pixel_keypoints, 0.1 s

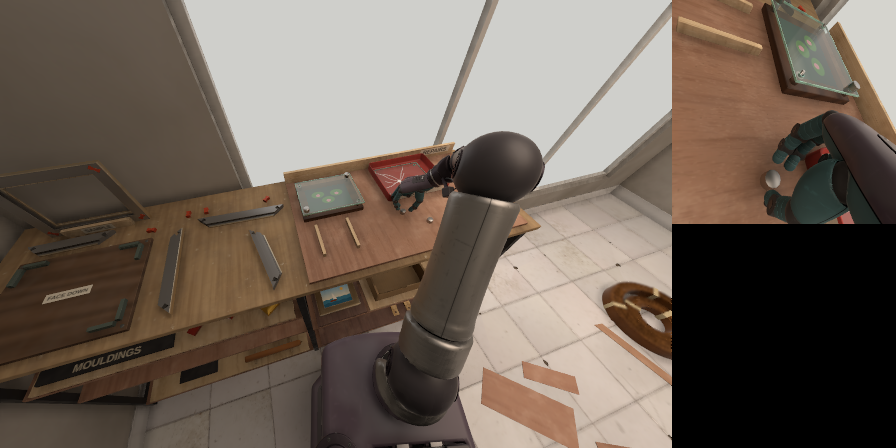R 241 -59 786, 0 64 77, -94 -25 21, 27, tips 15 26 124, 23 68 125, 6 68 125, -10 40 66, -21 39 59. Base. Camera 610, 0 -64 -77

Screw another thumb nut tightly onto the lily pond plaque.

R574438516571480515561476512t500505500i500497500m500496500r500500500l500500500 B500500500
